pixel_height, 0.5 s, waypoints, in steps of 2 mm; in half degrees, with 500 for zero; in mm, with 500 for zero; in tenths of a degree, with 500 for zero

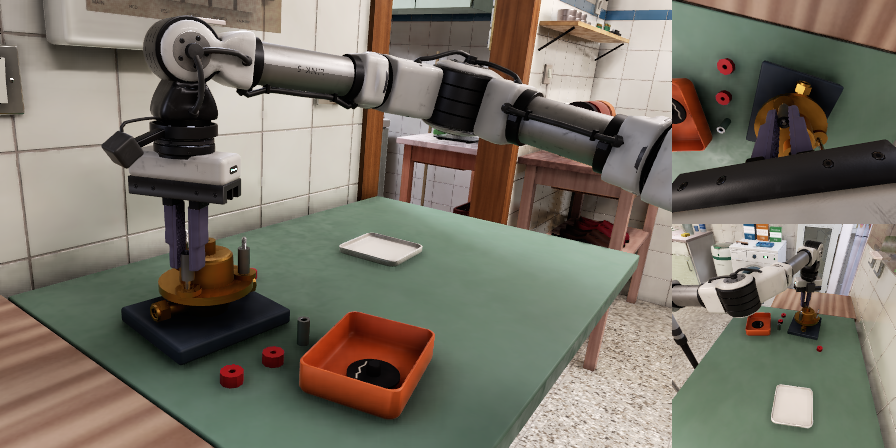R -157 217 563, 0 100 -1, -97 0 24, 13. Base. Camera 1183, 2 29 96, 100 -5 0

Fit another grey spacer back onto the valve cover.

R187268476500500500487 B500500500
